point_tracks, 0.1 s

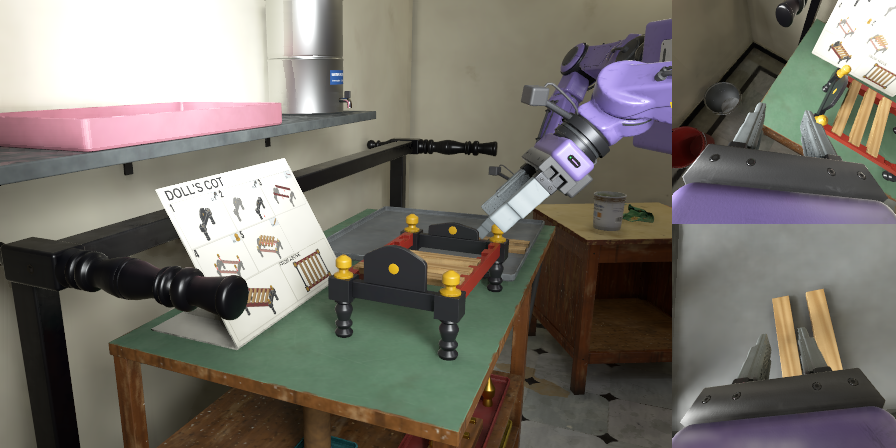R 386 16 1511, -56 69 46, 44 -23 87, 40. L 215 -14 766, -69 68 24, 9 -25 97, 50. Base. Camera 1204, -1 -97 -25
0: (514.9, 196.7, 1.455)
1: (480.0, 231.9, 1.485)
2: (485.0, 226.5, 1.537)
10: (569.1, 148.1, 0.737)
11: (492.9, 206.6, 0.800)
12: (502.6, 218.7, 0.732)
base: (0.000, 0.000, 0.000)

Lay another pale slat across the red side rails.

0: (515.9, 198.7, 1.458)
1: (481.1, 233.9, 1.488)
2: (486.1, 228.4, 1.540)
10: (569.0, 148.2, 0.737)
11: (492.8, 206.7, 0.799)
12: (502.6, 218.9, 0.732)
